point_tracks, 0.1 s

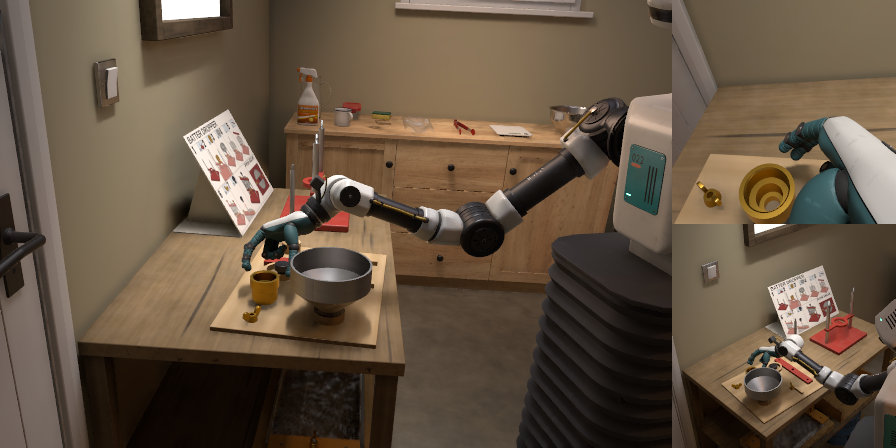R -141 91 1193, -23 92 -32, -95 -14 26, 80, tips 15 -1 124, 24 94 126, 6 94 125, -10 40 66, -21 39 60. Base. Camera 595, 5 -93 -36
0: (282.2, 213.9, 1.232)
1: (289.6, 270.5, 1.180)
2: (245.5, 262.6, 1.206)
3: (0.015, -0.001, 0.124)
4: (0.024, 0.094, 0.126)
5: (0.006, 0.094, 0.125)
6: (-0.010, 0.040, 0.066)
7: (-0.021, 0.039, 0.060)
base: (0.000, 0.000, 0.000)

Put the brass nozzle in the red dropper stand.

0: (280.5, 221.2, 1.228)
1: (285.8, 277.9, 1.177)
2: (245.5, 270.5, 1.201)
3: (0.015, 0.004, 0.124)
4: (0.024, 0.090, 0.126)
5: (0.006, 0.089, 0.125)
